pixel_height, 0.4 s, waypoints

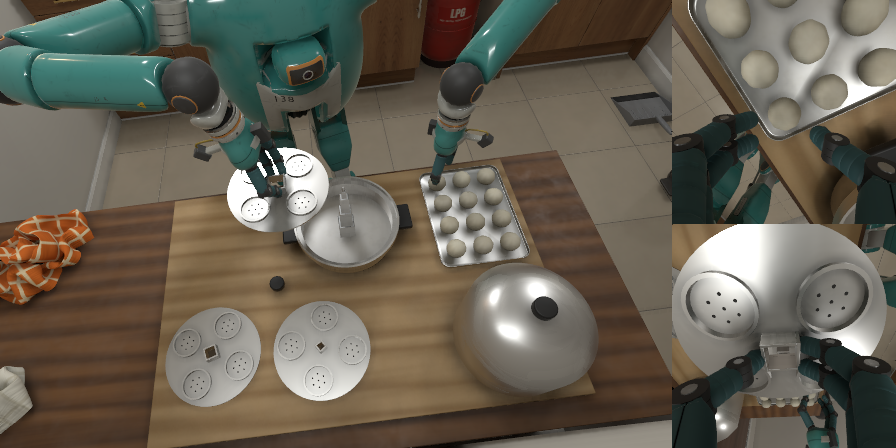R -150 575 429, 28 96 3, -11 0 99, 28, tips 0 -25 145, 12 20 146, -12 20 146. L 184 722 552, 1 100 0, -41 0 -91, 46, tips 0 32 145, 12 -31 146, -12 -31 146. Base. Camera 805, -6 86 50, 100 7 0

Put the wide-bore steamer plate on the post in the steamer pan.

R341176217500501501486t500518494i500485495m500487496 L440168082500500500501t500500500i500500500m500500500
